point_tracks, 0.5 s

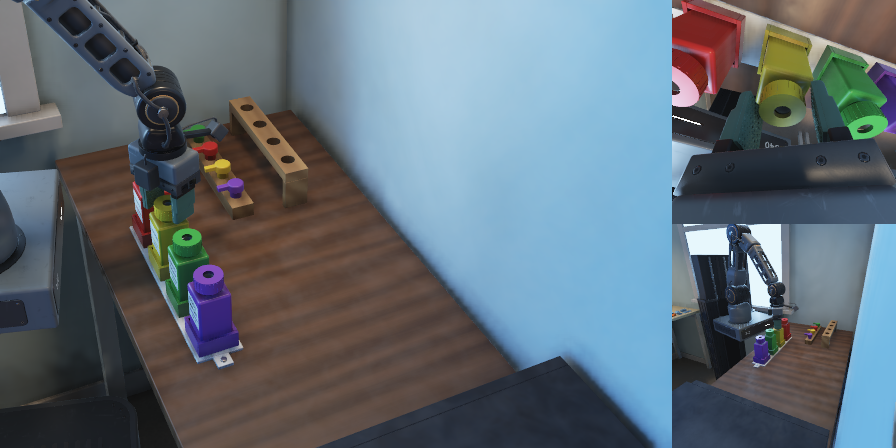R -259 -31 1374, -4 79 62, 82 38 -43, 51. Base. Camera 1728, 5 -79 -62
0: (161.1, 137.4, 1.300)
1: (150.6, 194.7, 1.389)
2: (184.3, 211.9, 1.359)
base: (0.000, 0.000, 0.000)

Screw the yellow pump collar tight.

0: (161.1, 137.3, 1.299)
1: (151.0, 199.0, 1.380)
2: (183.9, 207.0, 1.368)
